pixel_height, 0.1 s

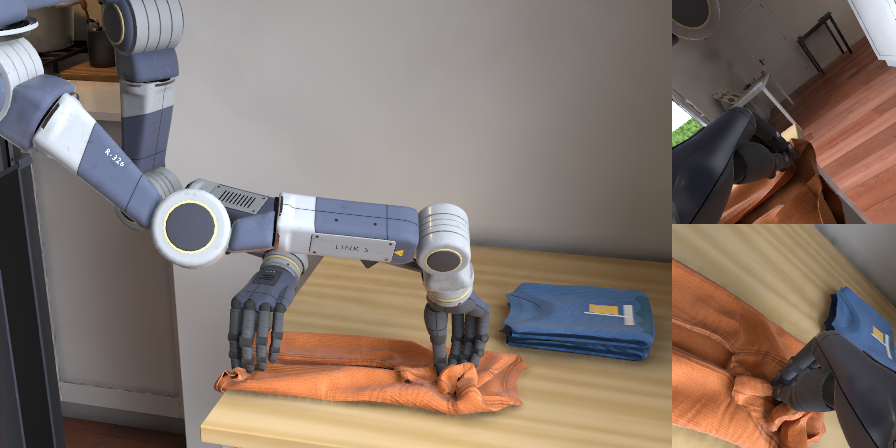R 138 672 1202, -4 99 -13, 33 13 94, 0, tips 14 41 125, 21 50 126, 3 52 125, -13 48 122, -28 49 109. L -138 682 1237, -14 88 -45, 27 47 84, 0, tips 14 -50 124, 23 -53 126, 4 -49 126, -13 -47 122, -28 -49 110. Base. Camera 707, 0 36 93, 100 1 0

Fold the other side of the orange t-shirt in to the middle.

R441364033t505530486i499485493m501494496r500501500l500502500 L243360025t504476488i497515493m501508495r500498500l500500500 B500500500
